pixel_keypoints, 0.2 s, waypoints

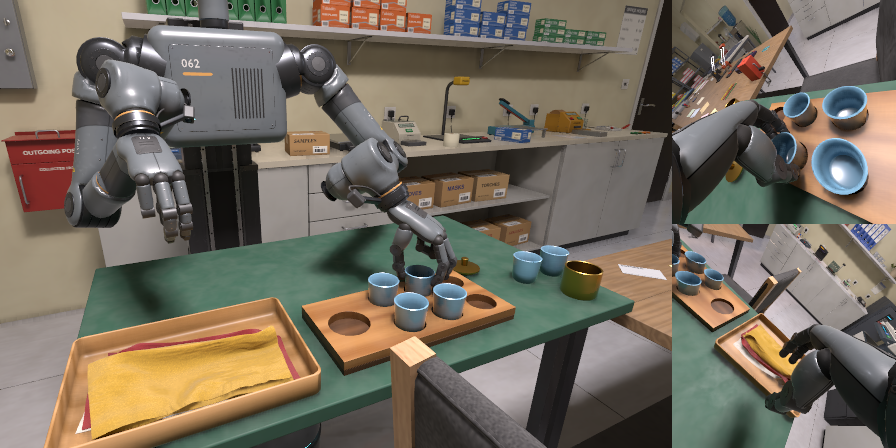R -251 -1 600, -1 94 34, 56 28 -78, 61, tips 17 8 124, 27 85 125, 6 86 125, -13 40 67. L 150 92 714, 0 94 33, -93 -12 34, 45, tips 17 -17 124, 26 -77 124, 6 -79 124, -13 -42 58. Base. Camera 381, 1 -94 -34

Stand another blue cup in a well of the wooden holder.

R324379500330486503342510497t500500500i500500500m500500500r500500500 L586480500563570501601579499t500502500i500498500m500498500r500500500
